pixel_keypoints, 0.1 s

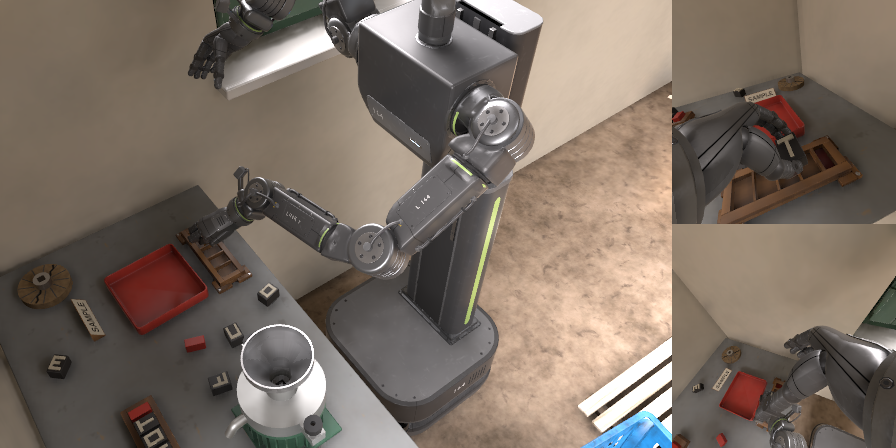R -243 -273 1209, -36 91 19, -60 -38 70, 81, tips 13 -10 103, 18 89 104, 3 90 105, -11 90 102, -24 88 86. L -295 18 1463, -37 30 88, 80 -38 47, 35, tips 13 -14 104, 20 -62 105, 6 -62 105, -8 -36 47, -18 -35 43. Base. Camera 1170, 0 -67 -74

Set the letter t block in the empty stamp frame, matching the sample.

R391187500382290500358272500 L377484515374503511358511516t501482495i499510498m500510497r500501501l500500500 B500500500
